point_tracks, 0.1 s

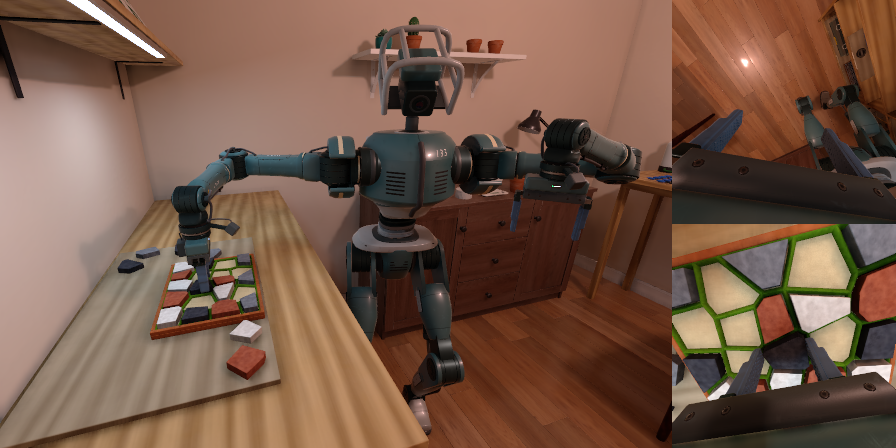R -325 139 809, 1 93 36, 33 34 -88, 59. L 469 13 735, 1 93 36, -90 -15 41, 110. Base. Camera 462, -1 -93 -36
0: (195.9, 234.5, 0.766)
1: (204.5, 271.5, 0.844)
2: (203.6, 287.0, 0.774)
10: (555.4, 176.6, 0.692)
11: (510.4, 224.4, 0.762)
12: (577.2, 233.6, 0.709)
base: (0.000, 0.000, 0.000)

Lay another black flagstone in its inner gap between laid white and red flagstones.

0: (196.1, 234.8, 0.766)
1: (204.7, 270.4, 0.851)
2: (203.6, 288.9, 0.768)
10: (555.3, 176.5, 0.692)
11: (510.3, 224.4, 0.762)
12: (577.1, 233.6, 0.709)
